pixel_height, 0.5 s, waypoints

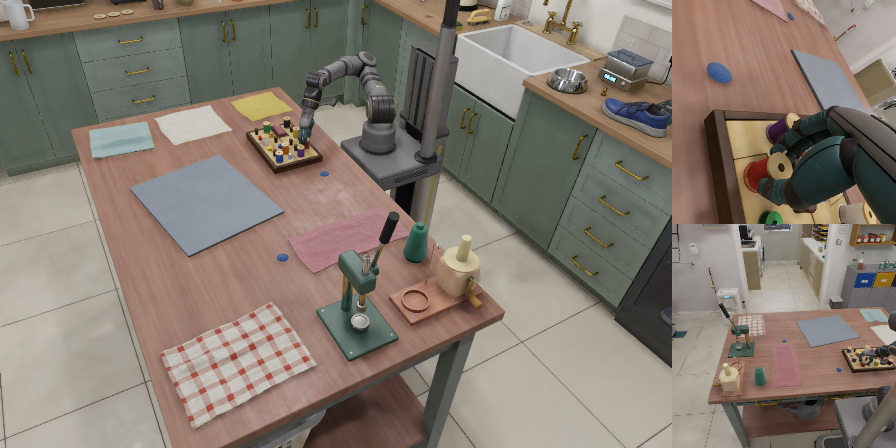R -74 1020 1668, -2 100 1, -39 0 -92, 21, tips 13 23 104, 20 57 105, 5 57 105. Base. Camera 1084, 2 65 76, 100 -4 0

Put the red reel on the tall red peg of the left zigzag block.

R305139065500500500504t500497500i500501500m500501500
